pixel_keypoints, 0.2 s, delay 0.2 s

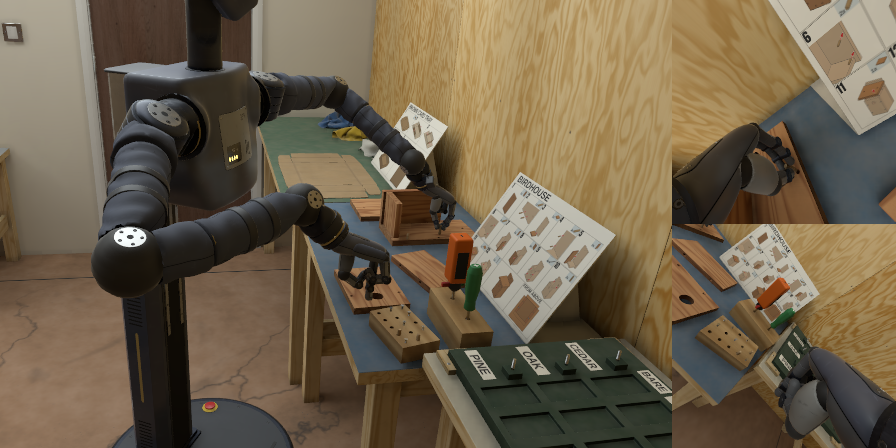R 61 130 1072, 13 96 24, 93 -20 31, 0, tips 21 44 80, 18 46 124, 6 44 74, -10 40 66, -23 38 59. L 313 4 1743, -5 92 39, -97 5 -24, 0, tips 15 -39 124, 24 -55 125, 6 -54 125, -10 -41 63, -21 -39 57. Base. Camera 723, 6 -92 -39

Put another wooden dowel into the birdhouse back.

R524511500t501500501i500502501m500500500r500500500l500500500 L607449503600506503603505502t501498500i500502499m500501500r500500501l500500500 B500500500
